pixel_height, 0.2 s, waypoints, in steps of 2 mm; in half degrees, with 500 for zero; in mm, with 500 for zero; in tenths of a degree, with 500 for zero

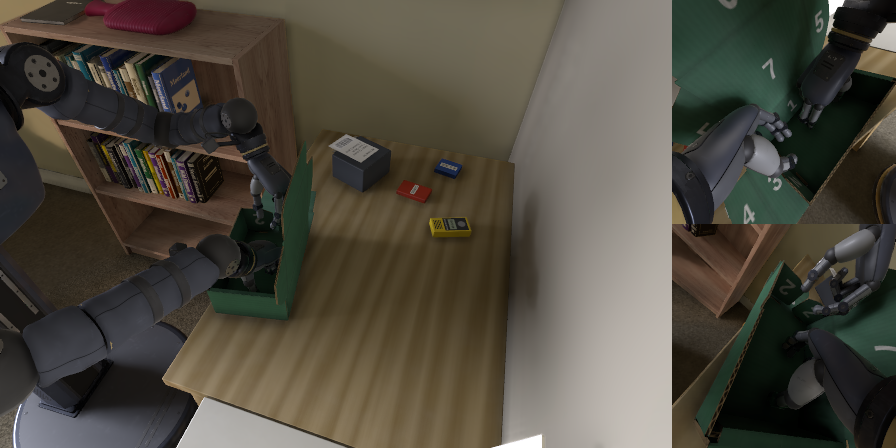R -156 708 533, 13 99 -3, 28 0 96, 71, tips 13 5 124, 23 96 125, 6 86 125, -10 41 60, -21 40 54. L -154 639 653, -17 97 -16, -84 -5 55, 28, tips 16 -25 124, 24 -68 126, 6 -69 126, -10 -40 66, -21 -39 60. Base. Camera 1505, -1 71 70, 100 1 0

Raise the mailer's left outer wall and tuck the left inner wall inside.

R264288387500499501485t502505501i501493501m500501500r500500500l500500500 L268211437501501499518t499513500i500487500m500487500r500500500l500500500 B500500500
